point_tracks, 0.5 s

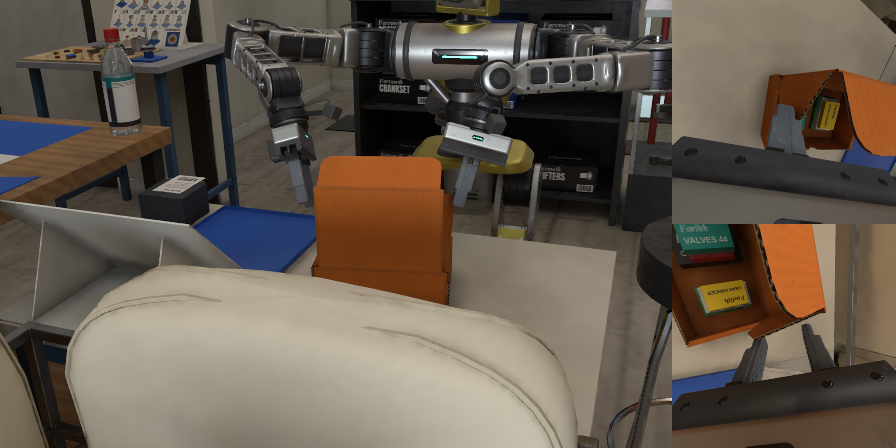R -52 -45 1280, 21 97 -13, -20 -8 -98, 43. L 211 -42 1251, -26 96 11, -96 -27 12, 0. Base. Camera 640, -4 -92 -38
0: (290.8, 131.6, 1.295)
1: (309.3, 199.4, 1.311)
2: (300.7, 195.1, 1.249)
10: (478.5, 129.9, 1.238)
11: (453.1, 197.0, 1.252)
12: (464.5, 200.2, 1.250)
base: (0.000, 0.000, 0.000)

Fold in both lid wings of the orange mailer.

0: (296.1, 131.1, 1.260)
1: (311.8, 201.7, 1.290)
2: (313.2, 195.4, 1.210)
10: (469.2, 130.3, 1.236)
11: (442.2, 196.6, 1.257)
12: (453.5, 200.0, 1.255)
